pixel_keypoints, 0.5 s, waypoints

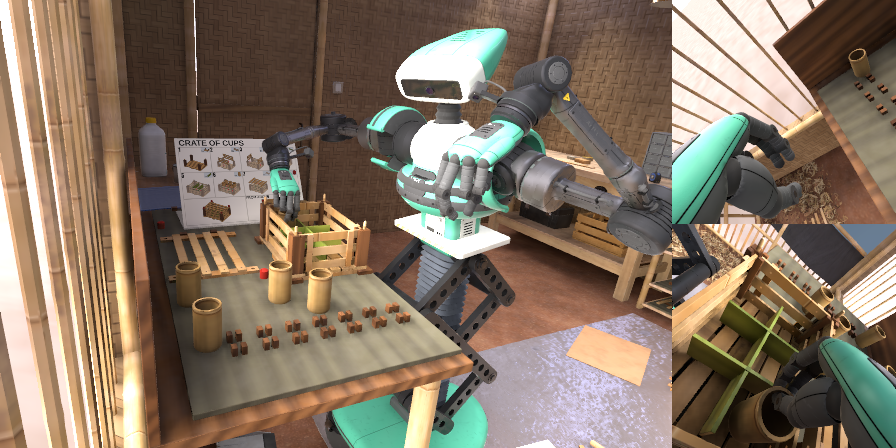R -135 -22 1261, -7 95 31, 42 31 -85, 0, tips 16 44 123, 21 57 123, 3 55 126, -10 40 66, -21 39 60. L 187 -24 660, -7 94 32, 88 -9 47, 24, tips 15 -27 125, 23 -67 125, 6 -66 125, -10 -40 66, -21 -39 59. Base. Camera 512, 8 -94 -32

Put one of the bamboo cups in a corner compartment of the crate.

R454430501452488501454491501t500501500i500499500m500499500r500501500l500501500 L635356500631474498611477502t500500500i500501500r500500500l500500500 B500500500
